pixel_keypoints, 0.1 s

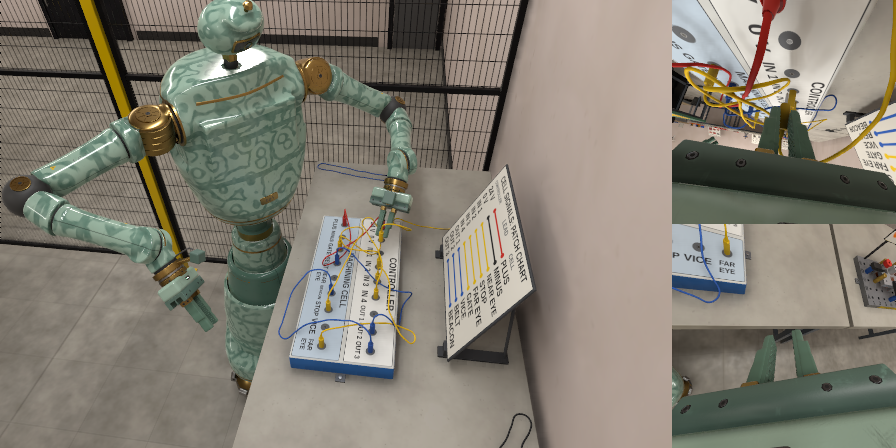R -278 215 1026, 57 81 14, -5 20 -98, 22. L 131 25 1324, -28 96 -6, 92 25 -30, 11. Base. Camera 1024, -2 -74 -67

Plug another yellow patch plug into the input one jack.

R339580500 L555457507548519508542516506 B500500500
